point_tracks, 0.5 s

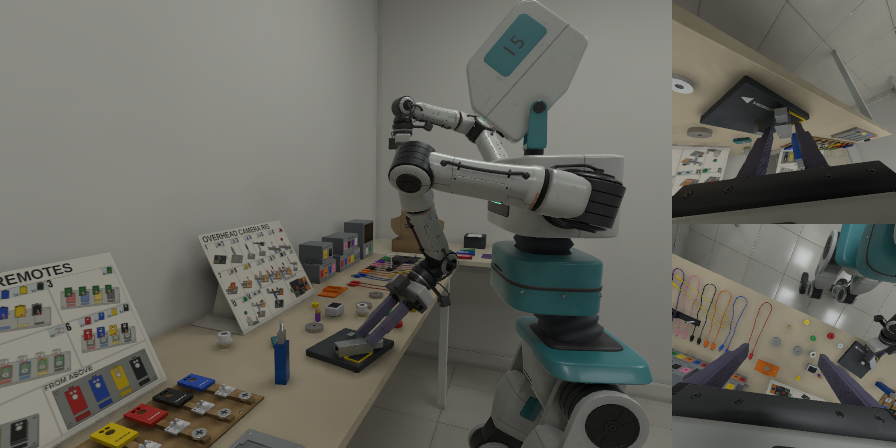R 220 -126 1321, 0 99 12, -16 12 -98, 128. L 75 261 926, -71 67 -19, 35 11 -93, 41. Base. Camera 429, 0 -99 -12
0: (401.4, 148.8, 1.307)
1: (400.5, 184.7, 1.394)
2: (400.9, 185.8, 1.249)
10: (401.9, 297.9, 0.948)
11: (372.6, 339.2, 0.897)
12: (361.6, 329.5, 0.954)
base: (0.000, 0.000, 0.000)

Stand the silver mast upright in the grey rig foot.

0: (401.4, 148.8, 1.307)
1: (400.6, 184.7, 1.394)
2: (400.9, 185.8, 1.249)
10: (394.3, 306.6, 0.941)
11: (360.3, 344.9, 0.911)
12: (356.8, 341.3, 0.931)
